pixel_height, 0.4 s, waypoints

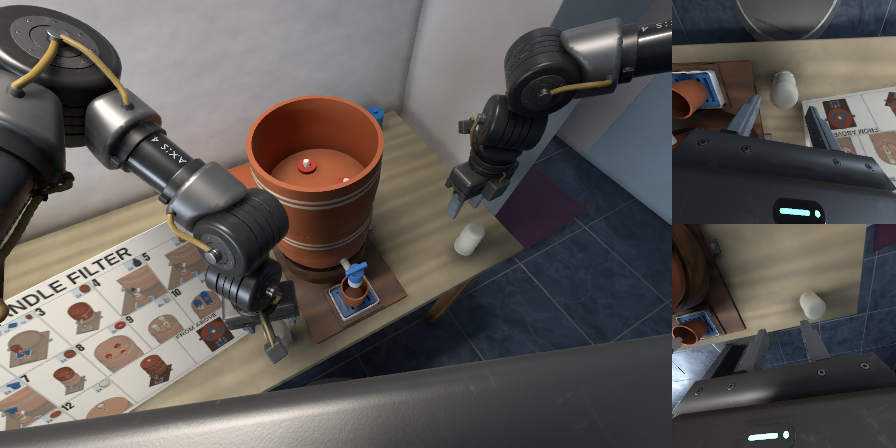R 254 524 378, 0 100 0, 89 0 46, 45. L -118 596 169, 0 100 0, -98 0 -21, 64. Base. Head -7 57. Camera 717, 0 84 54, 100 0 0

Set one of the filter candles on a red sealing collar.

R463205193 L275331068 B500500500
